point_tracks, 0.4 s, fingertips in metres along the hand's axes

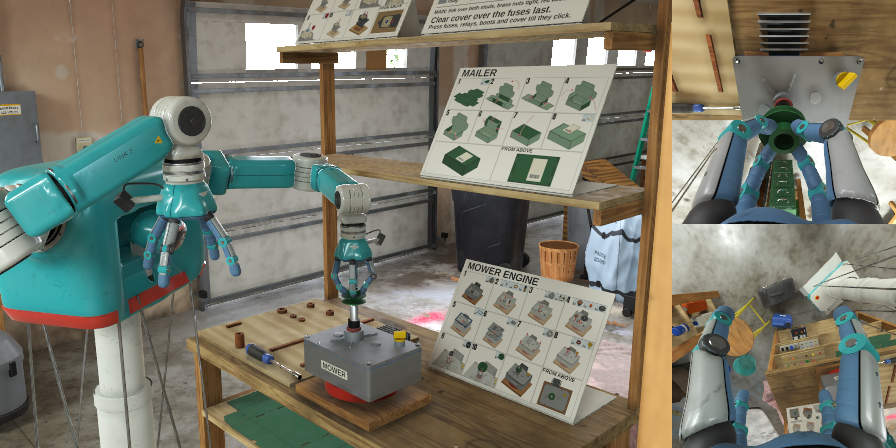R -215 62 1016, 2 98 22, 32 -21 92, 126, tips 0 -73 123, 72 0 123, 0 72 123, -72 0 123. L 41 153 1592, 2 98 21, 100 0 -8, 25, tips 0 19 122, 19 0 122, 0 -19 122, -19 0 123. Base. Camera 751, -2 -98 -21
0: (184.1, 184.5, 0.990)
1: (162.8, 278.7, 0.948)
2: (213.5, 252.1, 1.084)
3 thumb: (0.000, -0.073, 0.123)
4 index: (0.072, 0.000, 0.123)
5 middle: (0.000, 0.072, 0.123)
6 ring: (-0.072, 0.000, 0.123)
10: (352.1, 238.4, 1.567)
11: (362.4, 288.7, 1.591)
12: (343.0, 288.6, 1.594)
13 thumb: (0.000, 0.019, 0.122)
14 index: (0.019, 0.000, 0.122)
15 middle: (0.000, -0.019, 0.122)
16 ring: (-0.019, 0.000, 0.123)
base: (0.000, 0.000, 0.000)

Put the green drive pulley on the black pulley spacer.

0: (184.0, 184.5, 0.990)
1: (162.8, 278.6, 0.949)
2: (213.5, 252.1, 1.084)
10: (351.8, 244.9, 1.572)
11: (359.2, 295.1, 1.594)
12: (346.3, 295.1, 1.597)
13 thumb: (0.000, -0.001, 0.110)
14 index: (-0.010, 0.001, 0.104)
15 middle: (0.000, 0.009, 0.104)
16 ring: (0.011, 0.001, 0.104)
